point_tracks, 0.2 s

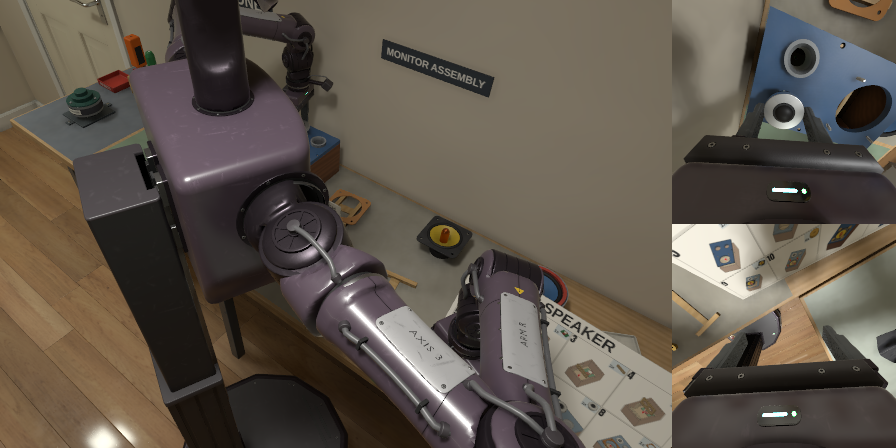R 206 271 842, -2 70 71, 46 64 -62, 110. L -108 -302 1437, -2 70 71, -39 65 -65, 56. Base. Camera 979, 2 -70 -71
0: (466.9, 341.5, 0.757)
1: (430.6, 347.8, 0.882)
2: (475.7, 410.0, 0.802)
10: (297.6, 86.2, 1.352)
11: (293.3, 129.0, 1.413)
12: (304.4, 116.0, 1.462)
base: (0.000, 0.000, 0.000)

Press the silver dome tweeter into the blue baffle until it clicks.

0: (466.9, 341.7, 0.756)
1: (430.5, 347.8, 0.882)
2: (475.7, 410.1, 0.802)
10: (297.5, 87.7, 1.356)
11: (294.0, 129.5, 1.420)
12: (303.6, 118.2, 1.462)
